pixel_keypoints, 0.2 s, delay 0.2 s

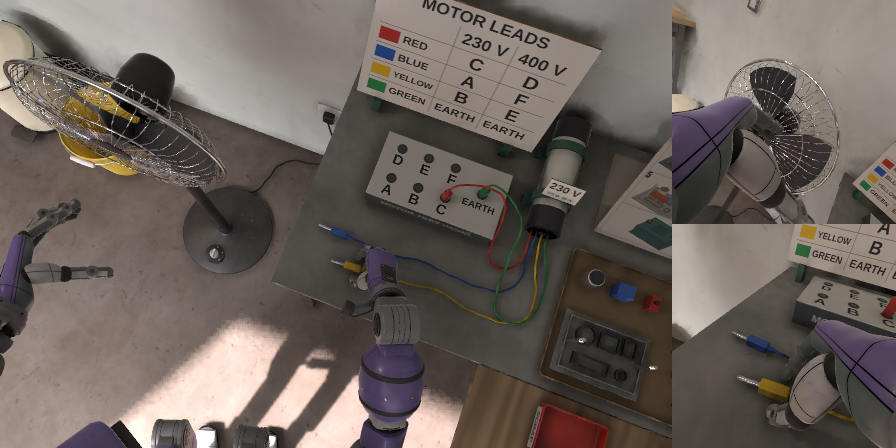R 45 91 1127, -39 11 91, 27 -94 23, 20, tips 15 22 124, 15 71 125, 7 44 75, -10 40 66. L -366 23 797, 75 -31 59, 52 82 -24, 96, tips 15 12 123, 21 -106 124, 4 -106 125, -13 -107 122. Base. Camera 1132, 1 -24 -97

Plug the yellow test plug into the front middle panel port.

R546560502518575502522552501t500504500i500495500m500500500r500500500 L163564500 B500500500
